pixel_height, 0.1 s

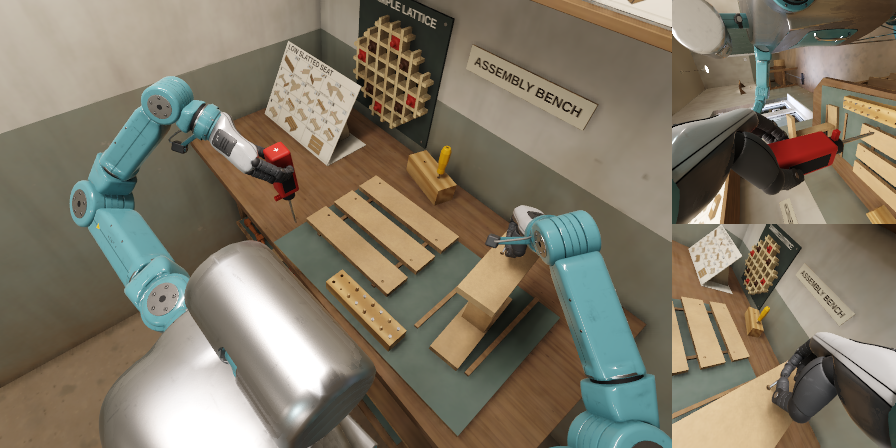R 340 622 464, -1 99 10, 32 -9 94, 0, tips 17 40 106, 19 56 108, 7 44 67. L -111 507 576, 68 61 40, -50 0 86, 36, tips 17 -21 124, 23 -72 126, 7 -72 125. Base. Camera 959, 0 77 64, 100 0 0

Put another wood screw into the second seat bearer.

R508245337501500500500t500502499i500498499m500500500 L279164453500500500485t503464487i498520494m499519493 B500500500
